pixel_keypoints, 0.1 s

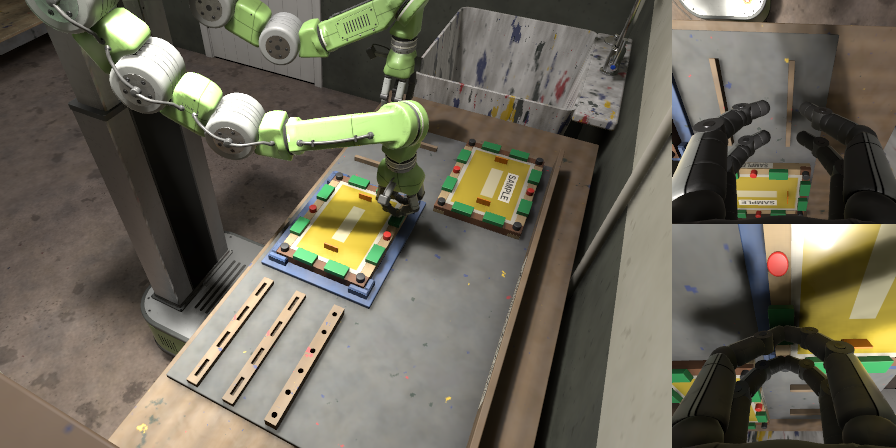R 141 -39 1064, 10 54 83, -89 -33 32, 0, tips 19 -4 143, 18 5 144, -18 5 144, -18 -4 144. L 157 -307 1238, 0 69 72, 45 -65 61, 30, tips 18 23 146, 18 -23 146, -18 -23 147, -18 23 147. Base. Camera 813, 0 -69 -72

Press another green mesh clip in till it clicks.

R560433516564484515556480515t500522485i500463473m500463472r500536472 L564254500564312502556328498t500501500i500499500m500500500r500500500 B500500500
